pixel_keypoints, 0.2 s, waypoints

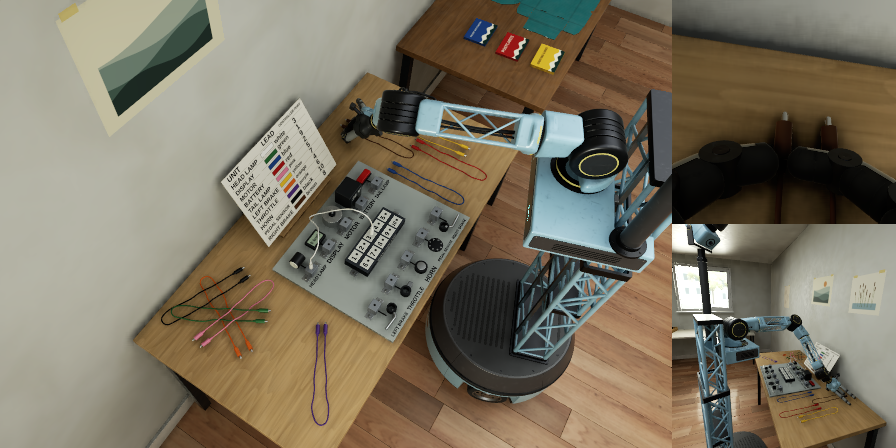R 47 -373 2164, -54 -1 84, 53 -78 33, 5, tips 0 -16 158, 30 115 165, 0 12 160, -30 117 163. Base. Camera 1657, 0 -53 -85

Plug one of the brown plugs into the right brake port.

R529342490510351492512347490t500515490i500492505m500475483r500492506 B500500500
